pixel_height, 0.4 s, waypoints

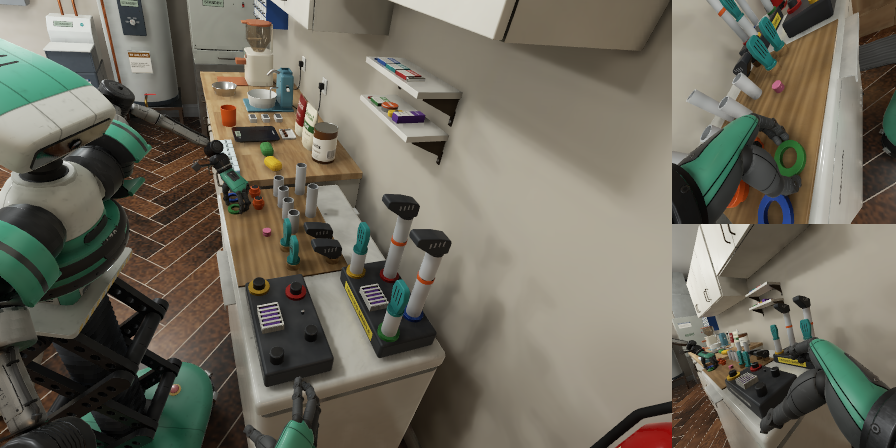R -30 679 341, -34 45 83, 72 -45 53, 96, tips 15 -12 123, 21 106 124, 4 106 125, -13 107 122, -28 104 102. L -284 831 1164, 0 100 0, -86 0 51, 57, tips 15 -11 124, 24 -82 126, 7 -82 125, -10 -40 66, -22 -39 59. Base. Camera 857, 7 60 80, 99 -12 0

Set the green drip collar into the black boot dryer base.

R275406178t500500500 L234206021501500500476t504451484i498524495m499524493r500500497l501500497 B500500500
